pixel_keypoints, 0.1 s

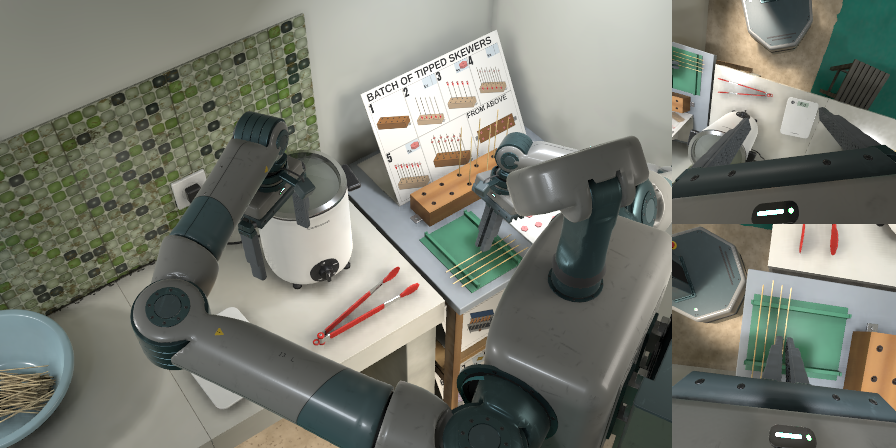R 344 46 1928, -15 77 63, -54 -59 60, 7. L -97 39 1480, 8 68 73, -53 65 -54, 128. Base. Camera 1518, -8 -67 -74

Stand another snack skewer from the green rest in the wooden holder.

R659470501650536500641523502 L436461500421573500468491500 B500500500
